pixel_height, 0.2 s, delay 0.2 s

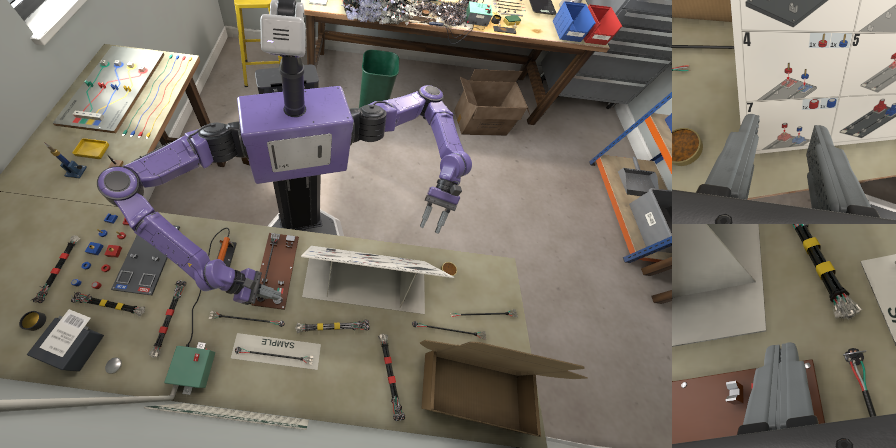R -138 979 268, 78 63 -9, -11 0 -99, 0. L 357 878 473, -30 60 -74, -93 1 38, 40. Base. Camera 1057, 5 88 47, 100 -6 0

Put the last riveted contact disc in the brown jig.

R275295064500500500500 L429226179500500500500 B500500500
